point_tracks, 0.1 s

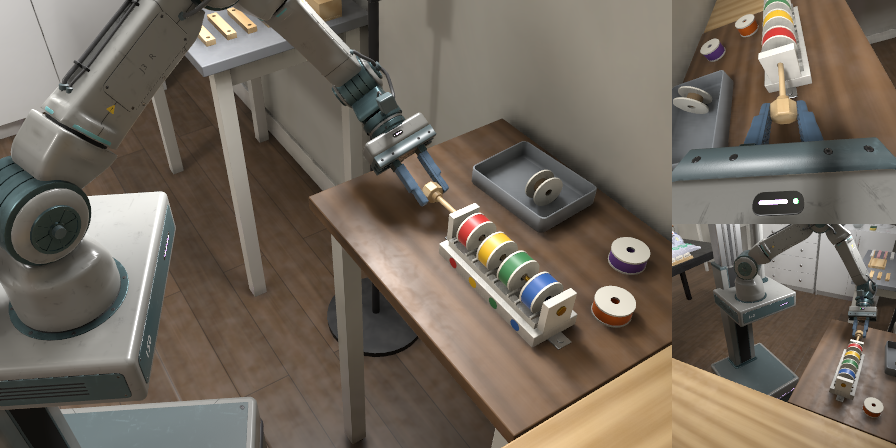R 156 -53 1154, 54 83 -15, -84 51 -19, 30. Camera 1591, -4 -73 -68
0: (389.9, 131.2, 1.173)
1: (443.0, 183.1, 1.159)
2: (418.0, 198.5, 1.150)

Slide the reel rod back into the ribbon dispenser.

0: (399.0, 139.8, 1.155)
1: (450.6, 194.0, 1.140)
2: (430.2, 206.7, 1.133)
